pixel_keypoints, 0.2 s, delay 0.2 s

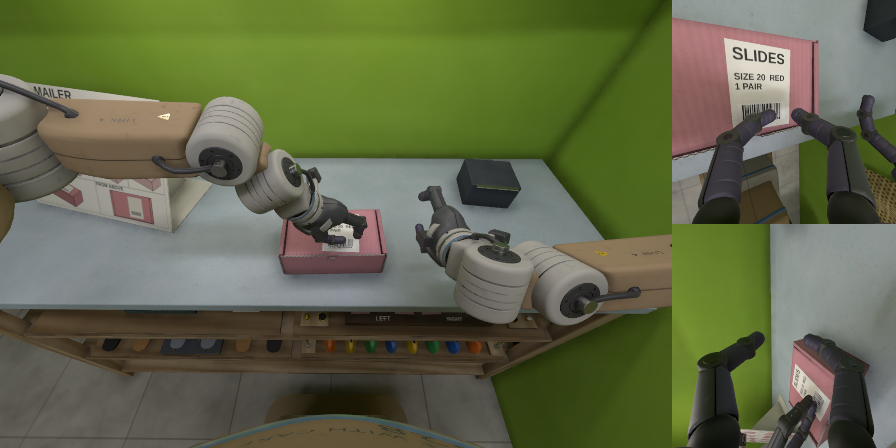R 164 -19 515, -2 -35 94, 0 94 35, 45, tips 0 -31 146, 0 31 147. L 25 25 540, 46 33 82, 88 -30 -37, 17, tips 0 17 146, 0 -17 147. Base. Head 0 50. Camera 532, 0 -64 -77

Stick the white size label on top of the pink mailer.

R610521500586457498583509502t500500500i500500500 L480491515518518514504525510t500500500i500500500 B500500500
